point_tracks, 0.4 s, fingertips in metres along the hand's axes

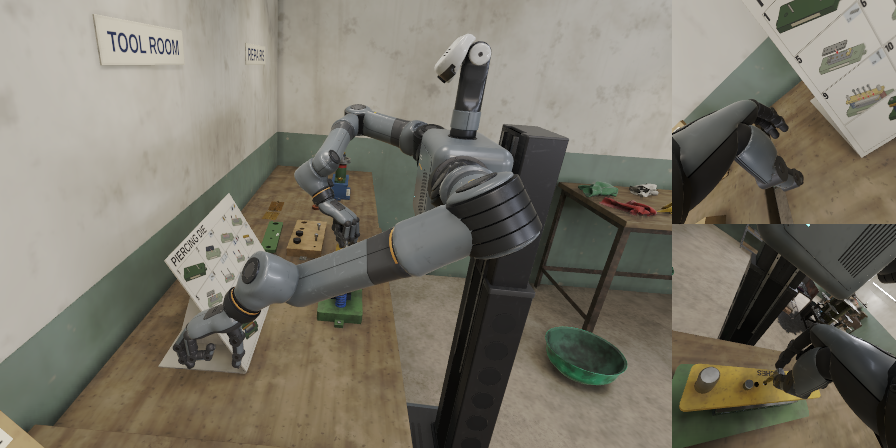R 28 57 1128, 2 94 34, 84 17 -52, 0, tips 17 35 124, 25 59 125, 6 45 63, -14 43 56. L -226 250 726, -6 92 38, 100 8 -3, 65, tips 17 -6 123, 27 -87 125, 6 -87 125, -13 -40 66. Base. Camera 633, 6 -92 -38
0: (344.2, 203.1, 1.088)
1: (341.6, 242.3, 1.134)
2: (347.6, 243.7, 1.123)
3 thumb: (0.017, 0.035, 0.124)
4 index: (0.025, 0.059, 0.125)
5 middle: (0.006, 0.045, 0.063)
6 ring: (-0.014, 0.043, 0.056)
10: (209.5, 302.7, 0.681)
11: (235.8, 359.7, 0.725)
12: (190.5, 355.5, 0.727)
13 thumb: (0.017, -0.006, 0.123)
14 index: (0.027, -0.087, 0.125)
15 middle: (0.006, -0.087, 0.125)
16 ring: (-0.013, -0.040, 0.066)
base: (0.000, 0.000, 0.000)

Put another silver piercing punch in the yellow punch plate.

0: (343.8, 206.4, 1.092)
1: (341.3, 245.3, 1.138)
2: (347.2, 246.7, 1.128)
3 thumb: (0.020, 0.046, 0.121)
4 index: (0.024, 0.049, 0.122)
6 ring: (-0.013, 0.043, 0.056)
10: (209.5, 302.6, 0.681)
11: (235.8, 359.6, 0.725)
12: (190.5, 355.4, 0.727)
15 middle: (0.006, -0.088, 0.124)
